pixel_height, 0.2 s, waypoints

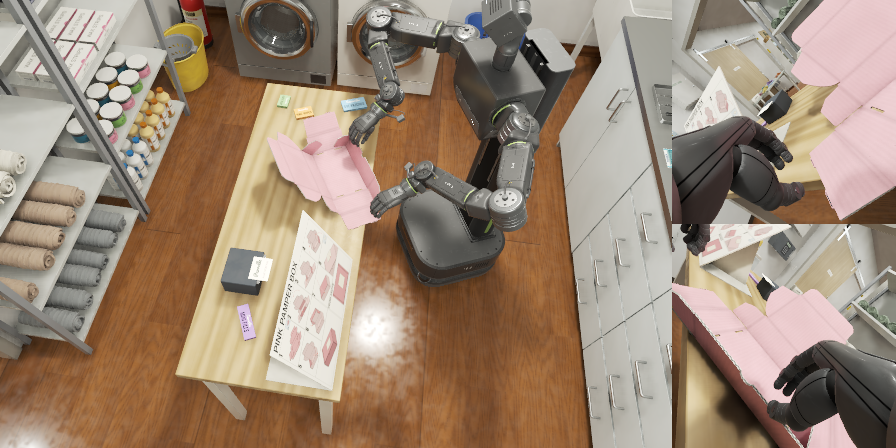R 98 1367 1168, -21 97 -15, -77 -26 -58, 13, tips 13 28 104, 18 53 105, 3 54 105, -10 55 102, -24 57 92. L 150 1370 884, -32 94 -13, 87 34 35, 24, tips 13 -21 105, 17 -57 105, 4 -57 105, -10 -58 102, -23 -60 91. Base. Camera 1448, 1 86 52, 100 -1 0

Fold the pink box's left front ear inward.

R356149047500500500505t500496501i500502500m500501500r500499500l500500500 L377209078500500500501t500500500i500500500m500500500r500500500 B500500500
